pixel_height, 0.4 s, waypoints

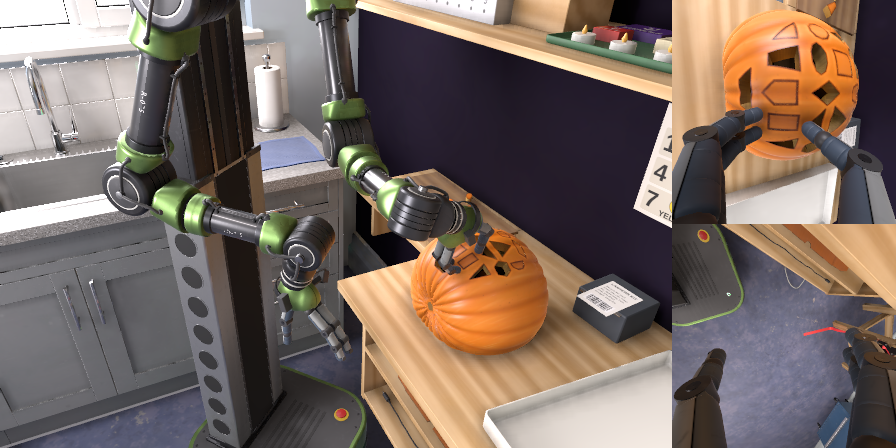R -50 712 724, 25 95 -19, 78 -31 -54, 126, tips 0 -75 146, 12 74 147, -12 74 147. L 257 577 830, 32 86 40, 85 -44 28, 42, tips 0 28 145, 12 -31 147, -12 -31 147. Base. Camera 778, 0 52 86, 100 1 0

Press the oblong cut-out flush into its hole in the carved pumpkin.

R313343067i500500500m500500500 L453263186500500500501t500502501i500501500m500502500 B500500500
